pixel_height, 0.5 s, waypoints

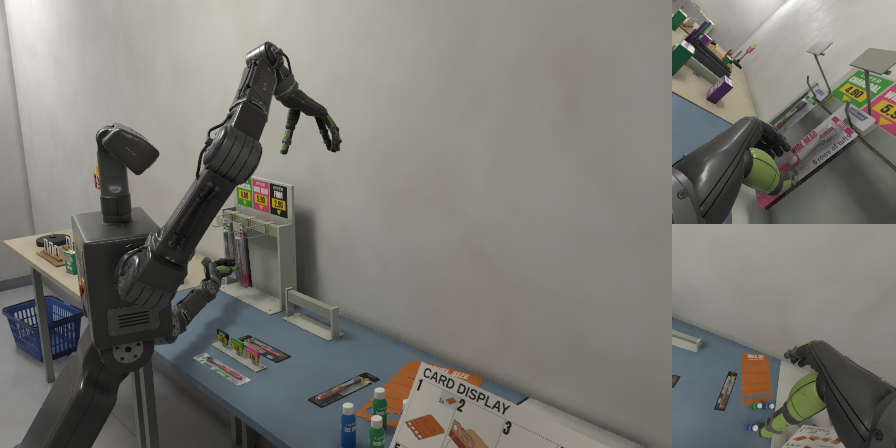R -66 211 1483, 0 100 0, 89 0 45, 96, tips 15 -12 123, 21 106 124, 4 106 125, -13 107 122, -28 104 102. L -362 718 2164, 73 -3 68, 68 10 -73, 28, tips 15 -25 125, 21 -68 125, 4 -68 126, -12 -69 122, -27 -70 109. Base. Camera 863, 0 26 97, 100 1 0

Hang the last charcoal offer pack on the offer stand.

R307147651500500500500 L235263164534509524499t500500500i500500500m500500500r500501500l500501500 B500500500
